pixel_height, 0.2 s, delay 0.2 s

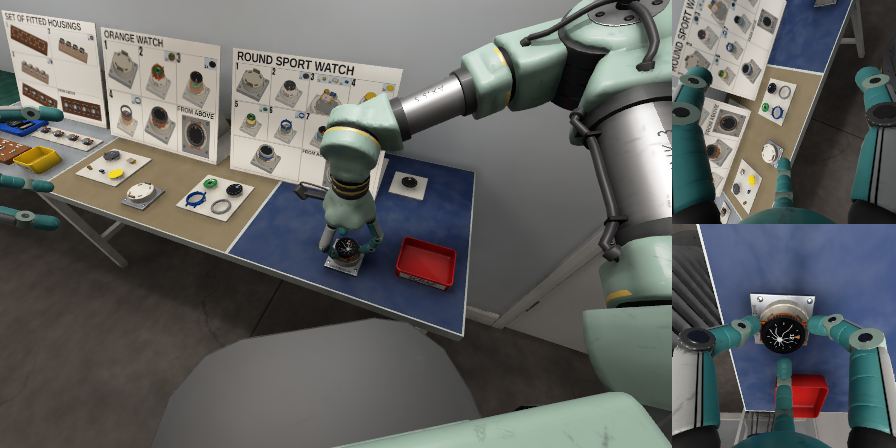R 23 447 331, 0 100 0, 75 0 66, 54, tips 0 -35 147, 30 17 147, -30 18 147. L -400 243 297, 66 59 46, 43 21 -88, 142, tips 0 82 147, 71 -41 147, -71 -41 147. Base. Camera 498, 0 76 65, 100 0 0

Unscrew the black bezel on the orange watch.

R347243050500626500500t500499500i500500500m499500500 L044174254500500500500 B500500500
